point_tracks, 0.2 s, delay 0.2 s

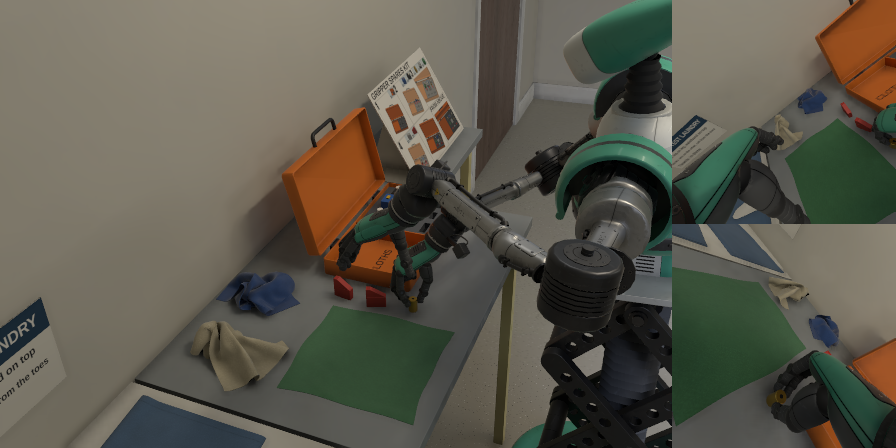R 168 163 1669, 6 86 51, -99 9 -4, 12, tips 15 31 125, 24 59 126, 6 58 125, -10 41 58, -21 40 53. L 79 74 1381, 7 86 51, 90 17 -40, 96, tips 15 12 123, 21 -106 124, 4 -106 125, -13 -107 122, -28 -104 102. Base. Camera 1838, -6 -86 -51
0: (410.9, 251.4, 1.608)
1: (418.7, 296.7, 1.670)
2: (404.2, 298.1, 1.668)
3: (0.015, 0.031, 0.125)
4: (0.024, 0.059, 0.126)
5: (0.006, 0.058, 0.125)
6: (-0.010, 0.041, 0.058)
7: (-0.021, 0.040, 0.053)
10: (375.9, 206.6, 1.319)
11: (408.3, 270.1, 1.358)
12: (349.5, 257.7, 1.404)
13: (0.015, 0.012, 0.123)
14: (0.021, -0.106, 0.124)
15: (0.004, -0.106, 0.125)
16: (-0.013, -0.107, 0.122)
17: (-0.028, -0.104, 0.102)
base: (0.000, 0.000, 0.000)

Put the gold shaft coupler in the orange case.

0: (411.0, 242.6, 1.597)
1: (416.1, 288.7, 1.658)
2: (407.0, 289.6, 1.657)
3: (0.017, 0.042, 0.121)
4: (0.022, 0.052, 0.124)
5: (0.006, 0.054, 0.124)
6: (-0.010, 0.042, 0.057)
7: (-0.021, 0.041, 0.052)
10: (376.0, 206.5, 1.319)
11: (408.4, 270.1, 1.358)
12: (349.6, 257.6, 1.404)
